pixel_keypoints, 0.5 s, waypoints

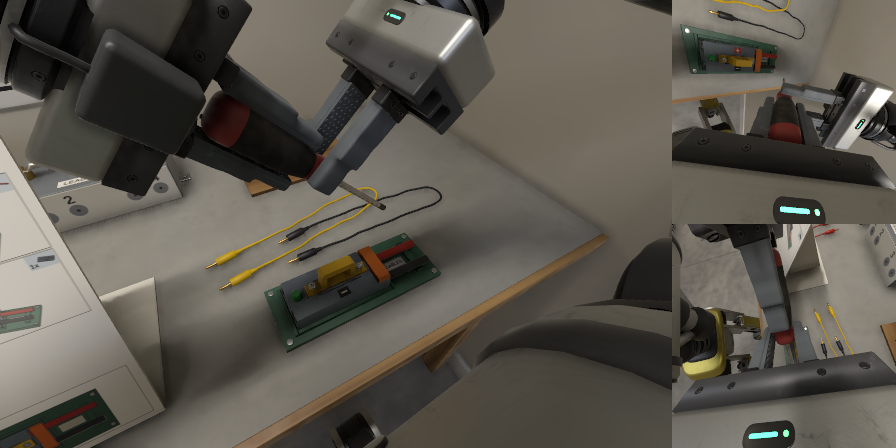R -15 -47 229, -63 72 30, -46 -65 61, 26. L -35 -51 209, 63 25 74, 63 -72 -30, 29. Base. Head -30 47. Camera 374, 0 -68 -73

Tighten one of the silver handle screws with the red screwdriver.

R589206503498445475465381522 L238213499459378520444410479 B500500500 E500500
